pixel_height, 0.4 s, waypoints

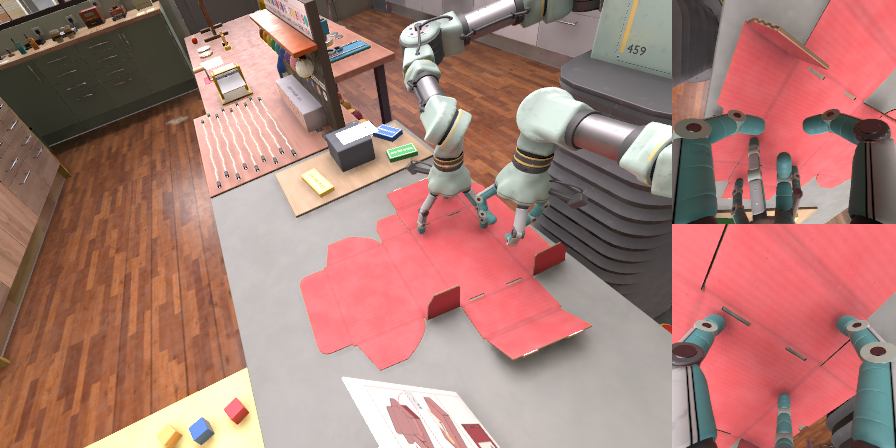R 129 634 642, 1 100 1, 92 -1 40, 137, tips 0 -78 146, 64 35 147, -67 39 146. L 213 580 517, -20 98 -6, -21 -10 -97, 46, tips 0 31 133, 27 -15 132, -27 -16 132. Base. Camera 650, -16 68 72, 97 23 0

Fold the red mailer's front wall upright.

R448211019497506501505t500500500i503504500m495499500 L525226095502478506490t500496498i493504497m507504497 B500500500
